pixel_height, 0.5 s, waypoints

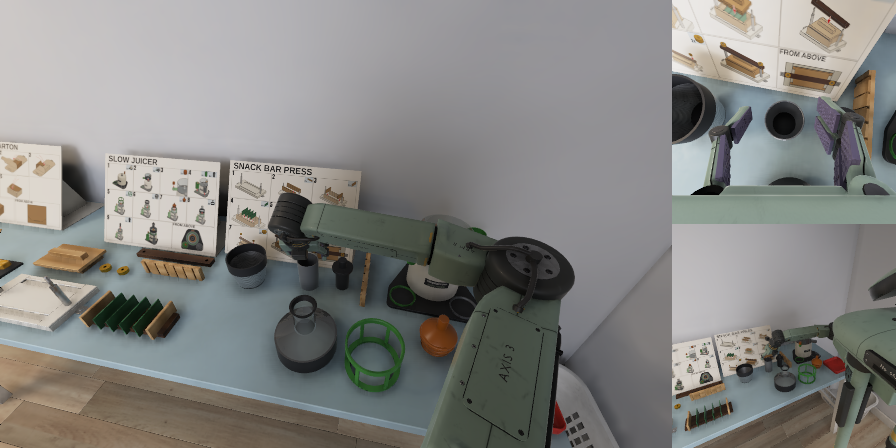R -78 478 556, 1 82 57, 100 0 -2, 81. Base. Camera 605, 0 58 82, 100 0 0

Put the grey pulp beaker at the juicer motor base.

R307263079500500500450 B500500500
